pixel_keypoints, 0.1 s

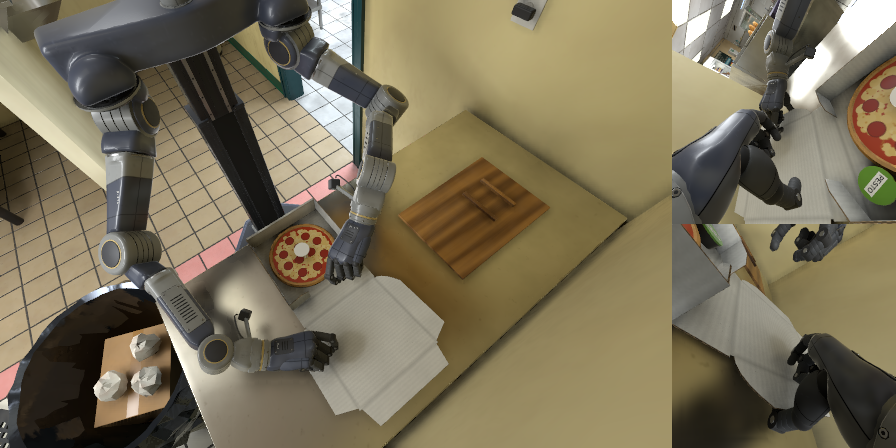R -26 307 695, 60 59 54, 78 -57 -24, 29, tips 15 17 107, 16 78 108, 6 43 74, -10 40 66, -22 39 60. L 29 113 705, 15 76 63, 65 -56 52, 37, tips 16 -10 117, 16 -80 111, 6 -43 75, -10 -40 66, -21 -39 59. Base. Camera 1666, -6 -50 -86

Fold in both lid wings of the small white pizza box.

R452667499479706500497689498t501500500i499500500m500500500r500500500l500500500 L529511521539565503527583503t499496491i500502496m500500500r500500500l501500499 B500500500
